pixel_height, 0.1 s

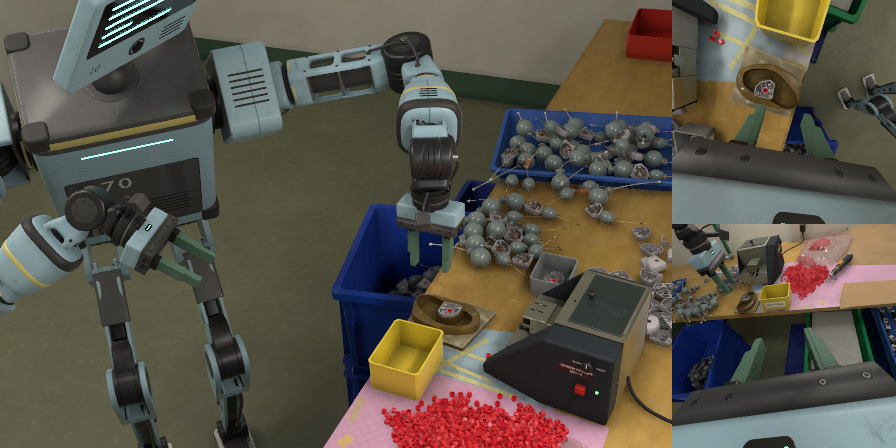R -291 864 1200, 84 49 -22, -26 1 -97, 55. L 101 951 1298, -2 100 -6, -89 1 45, 50. Camera 1075, -4 55 83, 100 7 0

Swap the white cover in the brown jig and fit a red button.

R200267210 L428253135506500498500
